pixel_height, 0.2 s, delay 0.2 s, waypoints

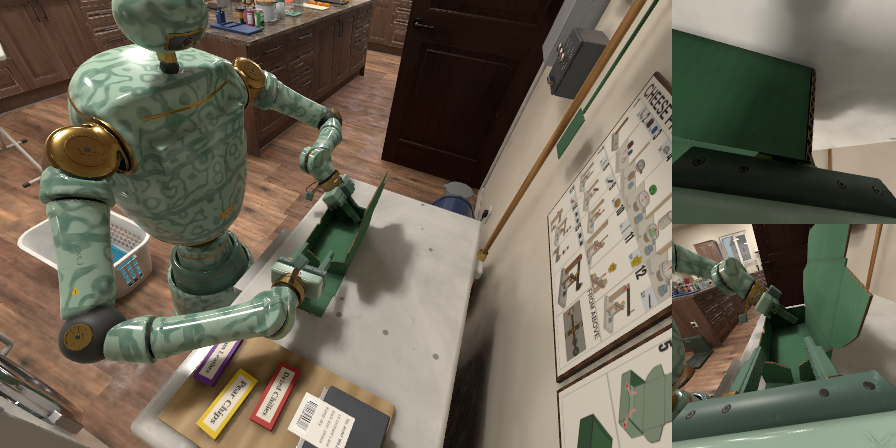R -6 563 478, 38 18 91, 93 -4 -38, 56. L 108 629 687, 64 72 -25, 36 0 93, 14. Base. Camera 656, 5 70 72, 100 -7 0

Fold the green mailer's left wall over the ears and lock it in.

R309262089461467477482 L357216023500499499486 B500500500
